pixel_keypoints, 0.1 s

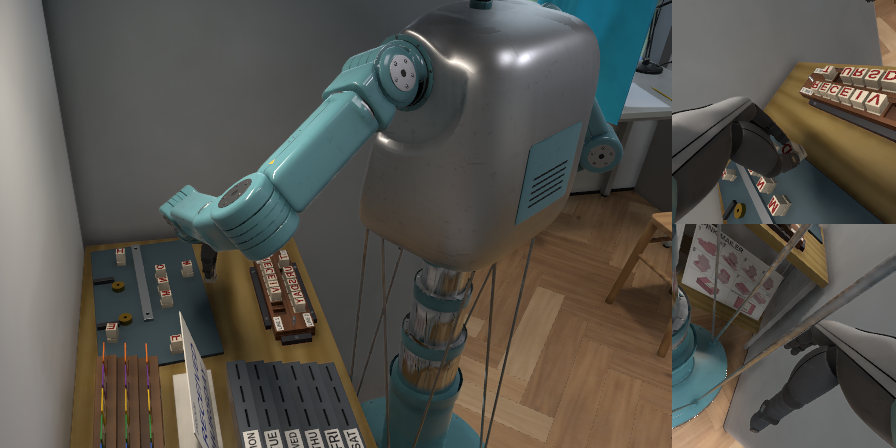R 220 49 1598, 8 85 52, -99 2 12, 96, tips 15 -12 123, 21 106 124, 4 106 125. L -253 90 1300, -7 85 52, -3 52 -85, 4, tips 15 -33 124, 15 -61 125, 6 -44 66. Base. Camera 869, 7 -85 -53

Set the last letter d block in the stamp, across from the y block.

R587465500 L381492496381571499385565494t501486495i502514495m500500497 B500500500
